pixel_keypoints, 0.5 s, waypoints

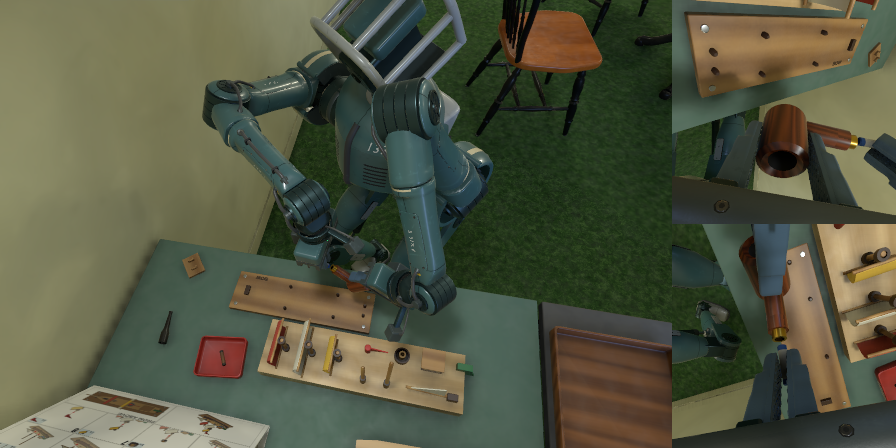R -26 75 845, 10 53 84, -30 82 -48, 7. L 58 124 871, -51 4 86, -75 -51 -42, 40. Base. Camera 962, -5 -53 -85

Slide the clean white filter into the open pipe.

R481509501491547499488560502 L562593498518577502534593497 B500500500
